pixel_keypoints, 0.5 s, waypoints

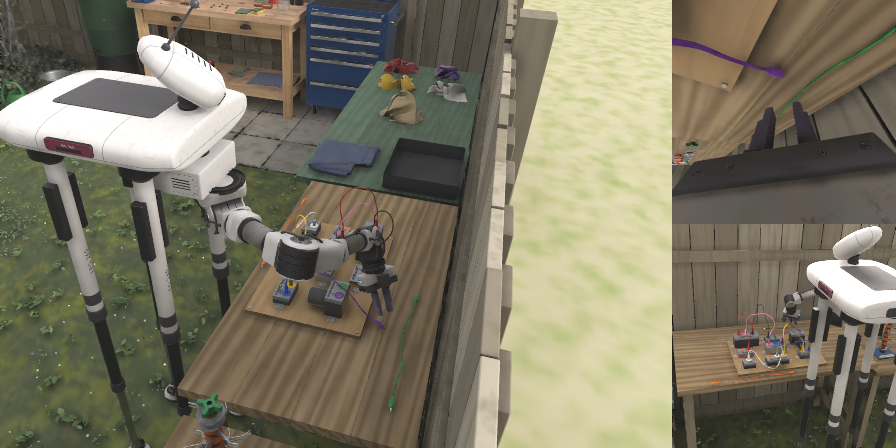R 143 253 1581, 23 96 16, 84 -28 47, 26. Base. Camera 1984, 4 -82 -57

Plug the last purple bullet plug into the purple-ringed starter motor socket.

R540580494540635514548623520 B499500500
